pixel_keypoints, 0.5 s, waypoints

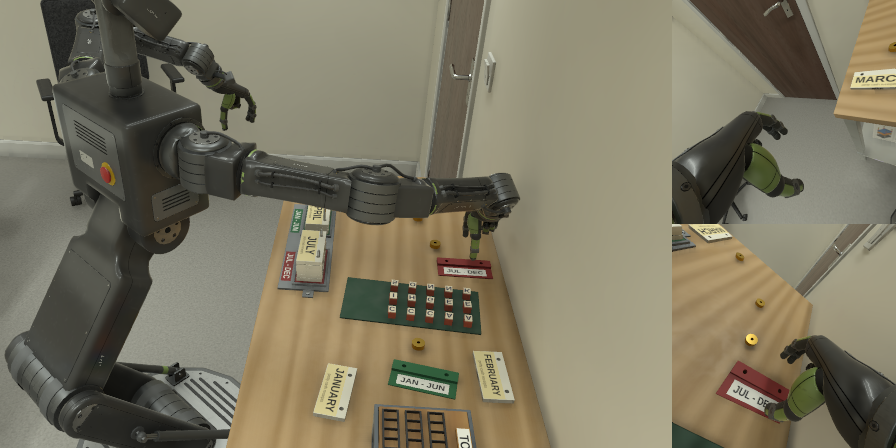R 309 44 1438, -4 84 55, 9 -54 84, 73, tips 15 3 124, 24 90 125, 6 91 126, -10 40 66, -21 40 59. L -274 -285 1755, -4 84 54, -69 37 -63, 73, tips 15 -3 124, 24 -91 125, 7 -91 125, -10 -40 66, -21 -39 60. Base. Camera 880, 3 -83 -55

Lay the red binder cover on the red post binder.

R641478510635563508631525511t500500500i500500500m500501500r500500500l500500500 L400284500t500500500i500500500m500500500r500500500l500500500 B500500500
